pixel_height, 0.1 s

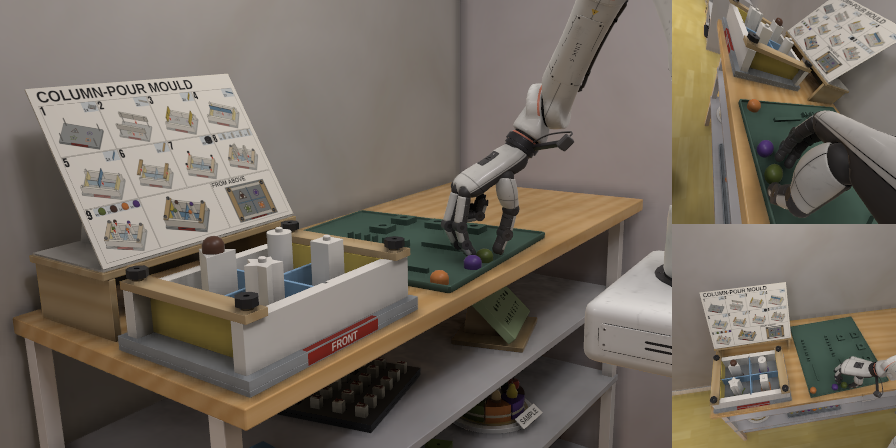R 268 390 1404, 0 100 0, -99 0 -12, 36, tips 21 38 176, 34 95 178, 9 95 178, -14 57 94, -31 55 85. Base. Camera 426, -1 23 97, 100 4 0

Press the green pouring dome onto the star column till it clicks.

R482246033500500500501t500499500i500500500r500500500l500500499 B500500500
